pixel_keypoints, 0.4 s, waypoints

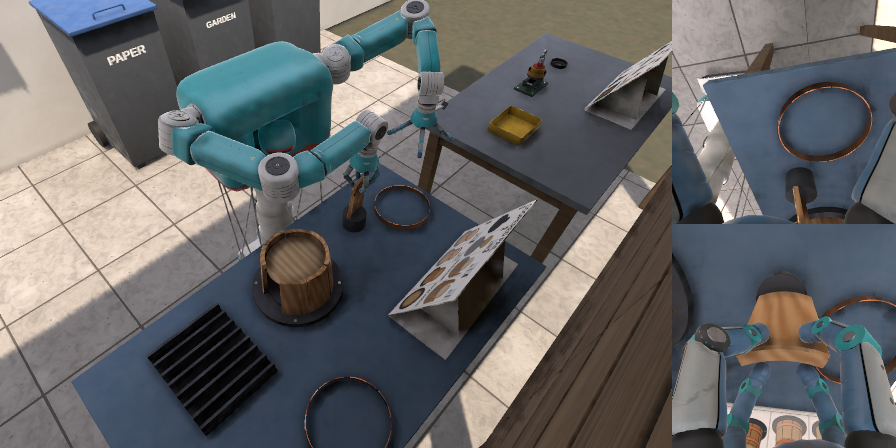R 74 -126 1261, -9 62 78, 98 -9 18, 36, tips 0 -25 123, 25 0 123, 0 25 123, -25 0 123. L 284 -283 1405, -1 65 76, 99 13 -10, 126, tips 0 105 99, 104 0 100, 0 -104 100, -104 0 100. Base. Camera 1067, 1 -65 -76

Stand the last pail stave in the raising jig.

R528394502515438502530437501t500505500i495500500m500495500r506500500 L588329500t500500500i501500499m500498498r498500498 B500500500
